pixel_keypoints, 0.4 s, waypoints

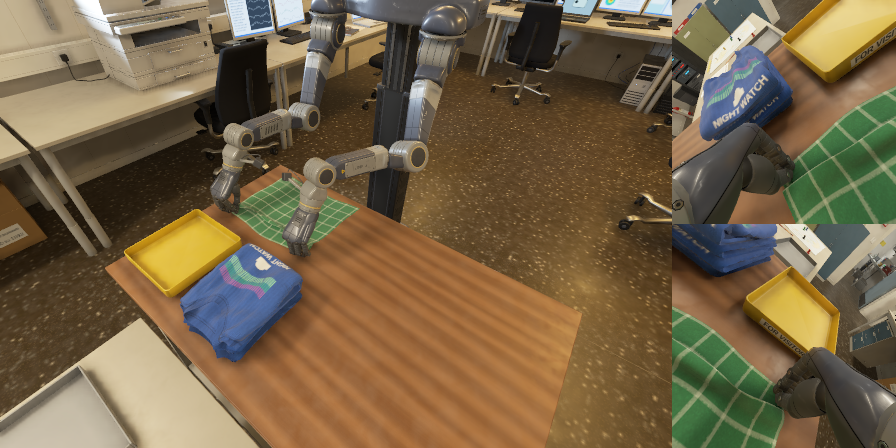R -331 -48 1079, 7 65 75, -60 63 -49, 0, tips 14 41 124, 22 49 125, 4 50 125, -13 51 122, -27 53 109. L -107 69 954, 7 65 75, 59 -63 50, 0, tips 13 -41 124, 22 -49 125, 4 -50 125, -13 -50 121, -28 -53 110. Base. Camera 1514, 1 -73 -68

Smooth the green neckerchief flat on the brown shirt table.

R386437499t503521493i499493496m501493497r500496500l500496500 L455494497464531497459539497t503480493i499510496m501504498r500503500l500504500 B500500500
